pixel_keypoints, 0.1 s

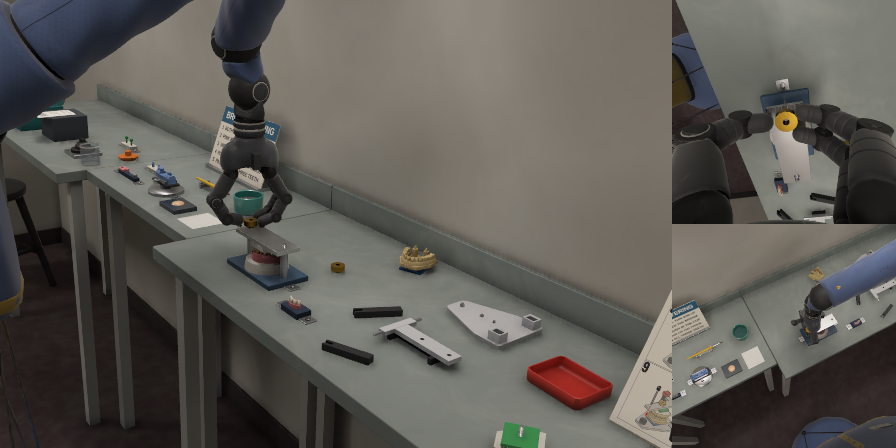R -169 -1 1491, -4 94 34, 92 -10 39, 24, tips 0 -24 158, 15 22 160, -15 22 160. Camera 1413, 4 -94 -34

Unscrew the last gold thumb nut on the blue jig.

R413410500401500499426496501t500498500i500503500m500505499
